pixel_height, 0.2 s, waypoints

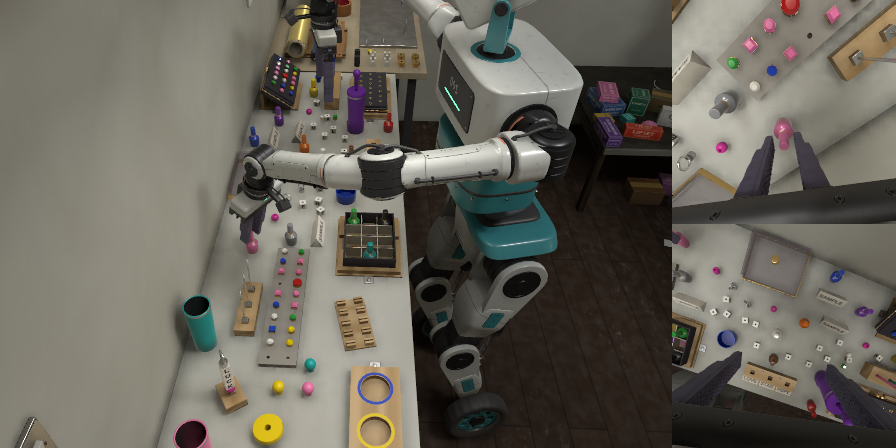R -32 768 1372, 0 100 0, -17 0 99, 128. L -213 969 997, -21 97 15, -57 0 -82, 30. Base. Camera 1029, 0 69 73, 100 0 0

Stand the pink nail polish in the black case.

R324083262 L250233055500500500500
